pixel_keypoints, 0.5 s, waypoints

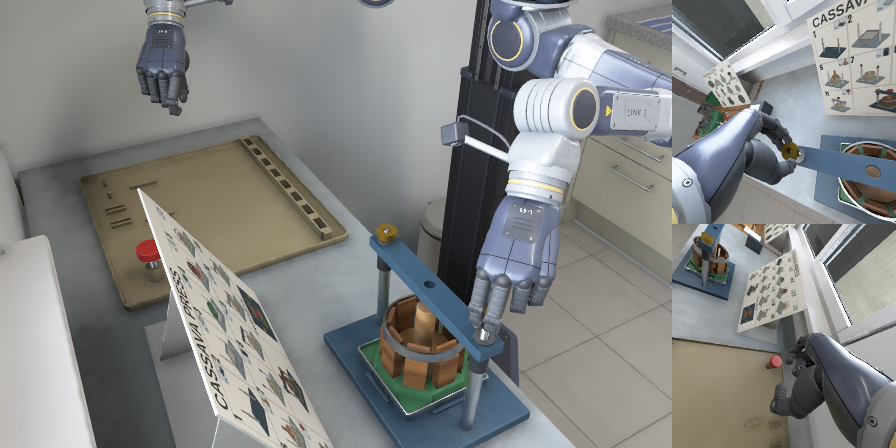R -270 -198 1042, 0 81 59, 2 59 -81, 20, tips 16 23 106, 17 71 108, 6 43 74, -10 41 66, -21 39 60. L 178 100 691, 0 81 59, 41 -53 74, 19, tips 15 -28 124, 24 -64 125, 7 -60 125, -10 -43 56, -22 -42 51. Base. Camera 725, -1 -81 -59

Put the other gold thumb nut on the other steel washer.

R333227500347320502343337498t500500500i500500500m500500500r500500500l499500500 L671508504655623495650642511t503480494i498512496m499510496r500500500l500500500 B500500500
